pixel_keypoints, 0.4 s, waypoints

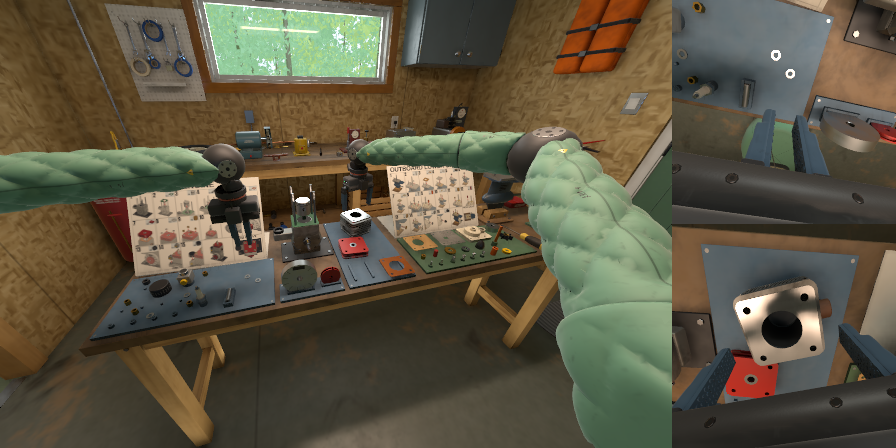R 85 -80 914, 0 86 50, 85 -26 45, 110. L -252 45 610, 0 86 51, 97 -13 22, 20. Base. Camera 517, 0 -86 -50

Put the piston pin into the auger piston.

R521427500505475497533464503 L374541482395593483379597482 B500500500
